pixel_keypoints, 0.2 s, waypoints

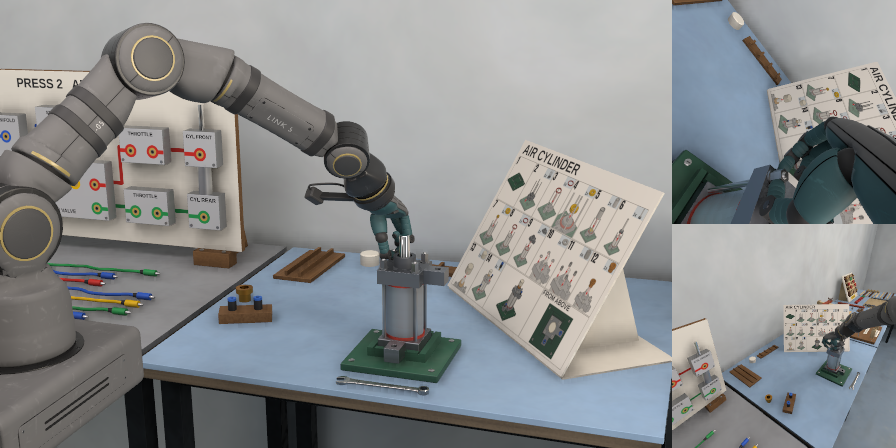R 94 52 1511, 17 97 18, 55 -24 80, 3, tips 15 27 91, 15 49 93, 5 37 62. Base. Camera 1414, -2 -96 -27

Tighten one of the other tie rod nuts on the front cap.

R548436501556551501563547498t503518488i504481485m500500497 B500500500
